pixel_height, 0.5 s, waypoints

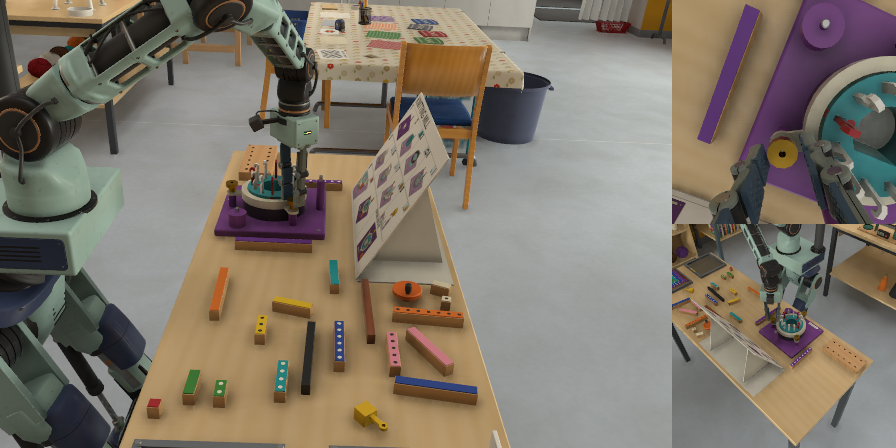R -67 593 1283, 0 100 0, -62 0 79, 33. Base. Camera 686, 2 46 89, 100 -4 0

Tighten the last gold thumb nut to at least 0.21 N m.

R292193093500500500484 B500500500
